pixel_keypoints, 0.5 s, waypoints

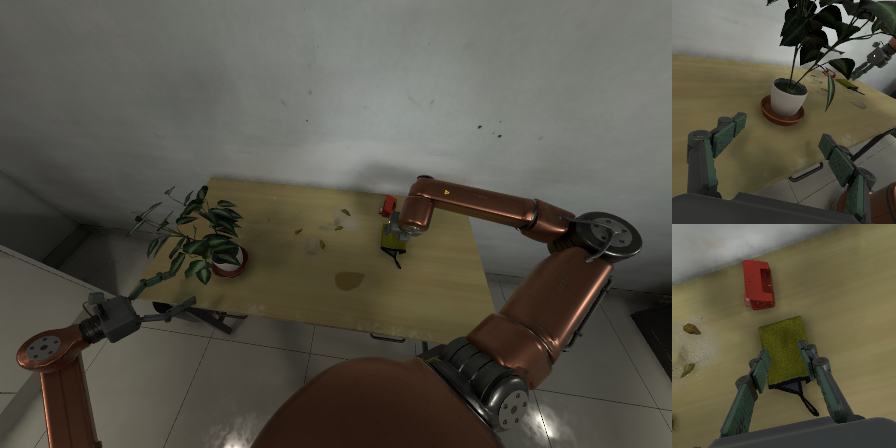R 223 31 831, 8 20 98, 99 13 -11, 49. L -472 192 689, 61 -34 72, 76 52 -40, 120. Camera 743, 0 -60 -80

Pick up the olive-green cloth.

R564511543548517537566520538 L297627500358614500336571500
